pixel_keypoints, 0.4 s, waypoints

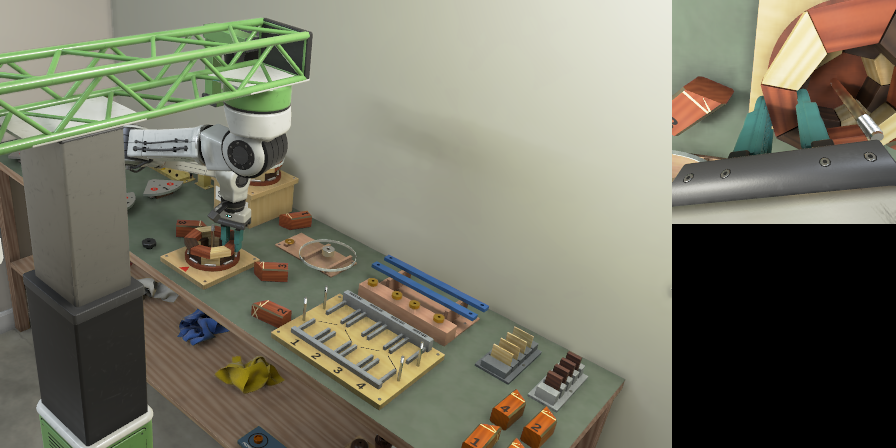R -304 61 2032, -10 88 47, -94 -24 24, 29. Base. Camera 1126, 10 -87 -48

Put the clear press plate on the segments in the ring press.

R397476500405534499386526501 B500500500
